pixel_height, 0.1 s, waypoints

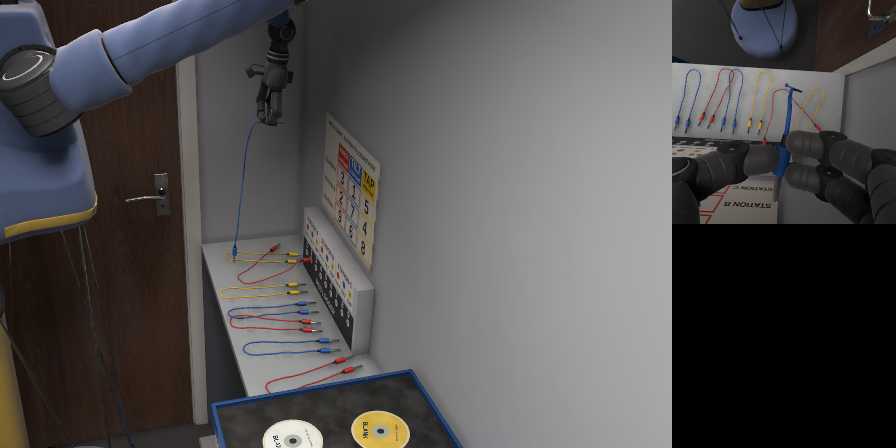R -159 635 1876, -13 99 -4, -31 0 95, 4, tips 0 -16 159, 15 11 160, -15 12 161. Base. Camera 1144, 3 45 89, 100 -6 0

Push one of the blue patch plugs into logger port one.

R267122509500500500496t500509495i500494497m500492496 B500500500
